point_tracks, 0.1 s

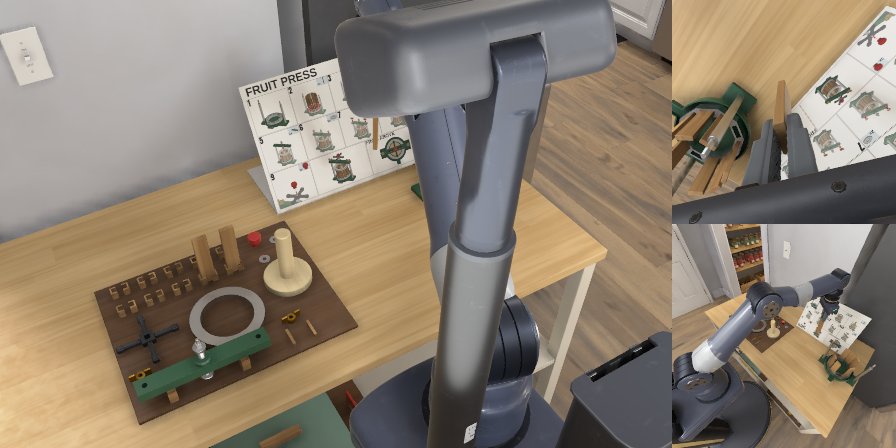R 82 -255 1378, 4 72 69, -99 -4 10, 9. Base. Camera 1041, -4 -73 -68
0: (374.7, 47.6, 1.296)
1: (381.6, 100.1, 1.377)
2: (367.7, 99.8, 1.380)
base: (0.000, 0.000, 0.000)

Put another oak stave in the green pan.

0: (378.4, 45.8, 1.297)
1: (383.3, 98.3, 1.379)
2: (373.7, 97.9, 1.382)
